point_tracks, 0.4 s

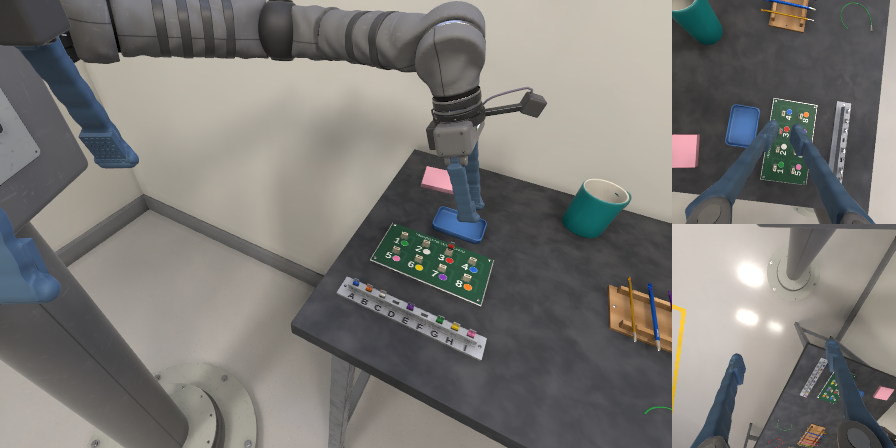R -189 -11 256, -3 72 70, -6 -70 72, 124. L 221 -26 577, 30 80 52, -47 60 -64, 20. Camera 1364, 3 -72 -69
0: (-41.3, 24.9, 0.173)
1: (19.3, 289.1, 0.205)
2: (115.1, 152.9, 0.308)
10: (460.8, 139.8, 0.514)
11: (466.4, 214.1, 0.564)
12: (471.9, 200.2, 0.590)

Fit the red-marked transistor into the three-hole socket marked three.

done
